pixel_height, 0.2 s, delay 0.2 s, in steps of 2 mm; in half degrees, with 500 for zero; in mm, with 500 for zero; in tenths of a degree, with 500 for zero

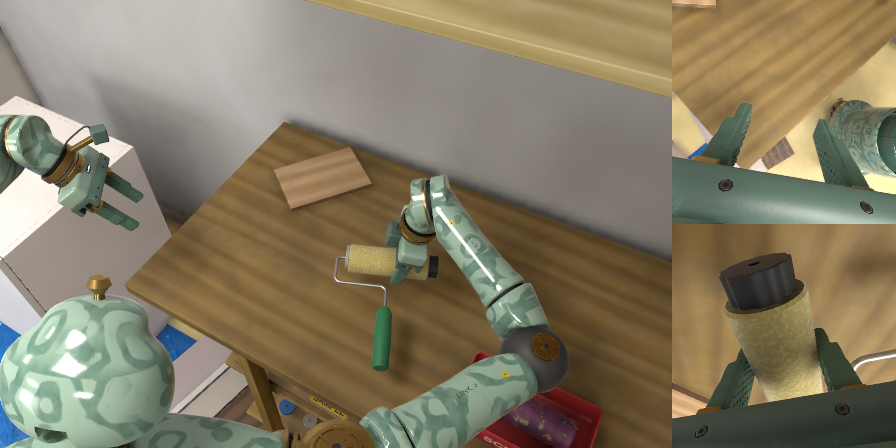R 67 910 667, -24 97 10, -12 7 -99, 52. L -401 744 685, 55 83 4, 11 -3 -99, 59. Base. Camera 1778, -4 76 65, 100 6 0

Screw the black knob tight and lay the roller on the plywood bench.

R413276411491549497490 L131208517500500500501 B500500500
